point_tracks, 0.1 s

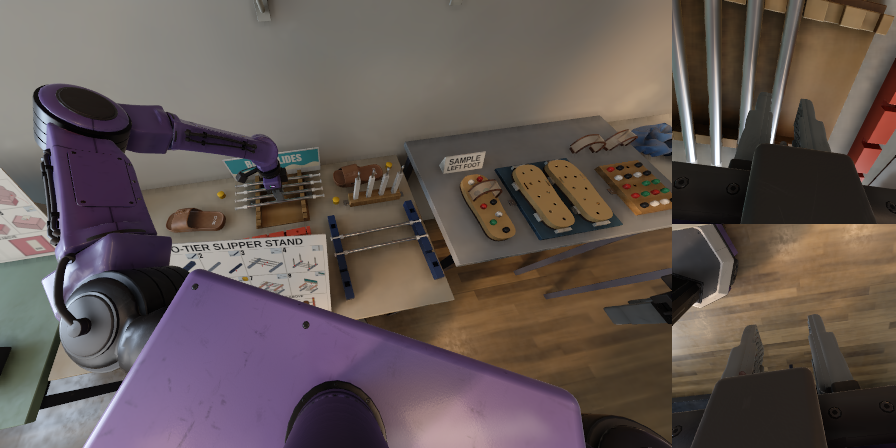R 512 152 389, 0 45 89, 98 -19 10, 42. L -202 -107 802, 1 46 89, 19 87 -45, 23. Base. Head 17 63. Camera 748, 0 -45 -89
0: (741.7, 300.8, 0.282)
1: (614.6, 314.7, 0.386)
2: (644.6, 306.5, 0.392)
10: (269.6, 170.7, 0.695)
11: (279.0, 197.9, 0.792)
12: (278.1, 188.2, 0.812)
base: (0.000, 0.000, 0.000)
head: (0.300, 1.100)

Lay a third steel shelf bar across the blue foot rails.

0: (741.6, 300.6, 0.283)
1: (614.7, 314.6, 0.387)
2: (644.7, 306.4, 0.393)
10: (268.5, 173.7, 0.712)
11: (277.5, 199.8, 0.809)
12: (276.8, 190.2, 0.828)
head: (0.297, 1.099)
